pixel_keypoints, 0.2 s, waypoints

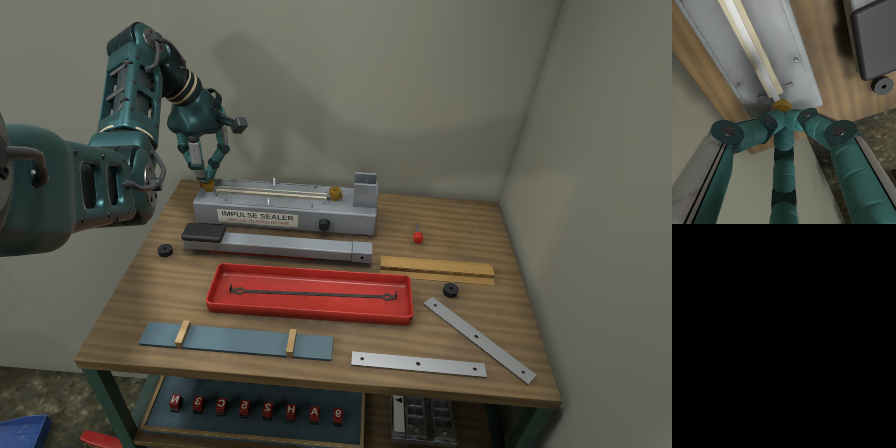R -242 -96 863, -4 78 63, -84 31 -44, 0, tips 0 -7 153, 7 4 153, -7 4 153. Base. Camera 574, 4 -78 -63

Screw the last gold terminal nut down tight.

R361332501373418503367425497t500508496i492495495m509495495 B500500500
